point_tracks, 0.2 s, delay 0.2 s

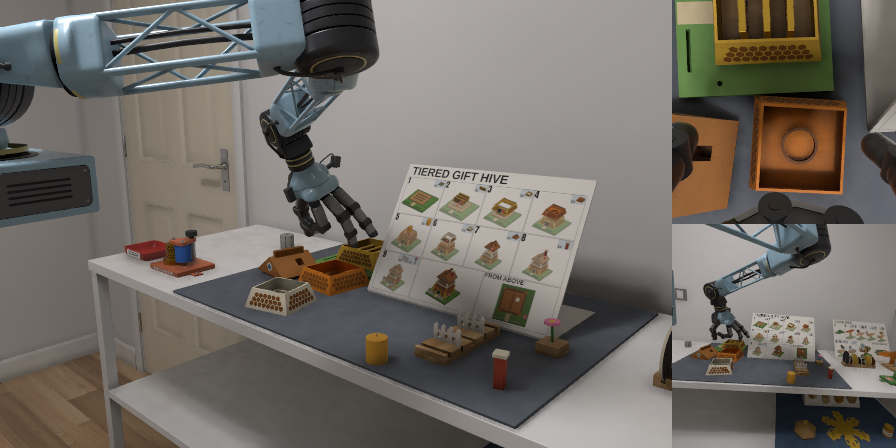R -14 21 1410, 33 84 43, 65 13 -75, 128, tips 0 -79 176, 30 112 167, 0 72 178, -30 -25 119. Camera 443, -2 -98 -22
0: (310.3, 186.8, 1.358)
1: (308.6, 227.8, 1.465)
2: (350.4, 237.2, 1.354)
3: (0.000, -0.079, 0.176)
4: (0.030, 0.112, 0.167)
5: (0.000, 0.072, 0.178)
6: (-0.030, -0.025, 0.119)

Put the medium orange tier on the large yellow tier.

0: (311.7, 205.1, 1.338)
1: (310.8, 245.1, 1.446)
2: (352.5, 256.2, 1.333)
4: (0.030, 0.112, 0.166)
6: (-0.030, -0.025, 0.120)
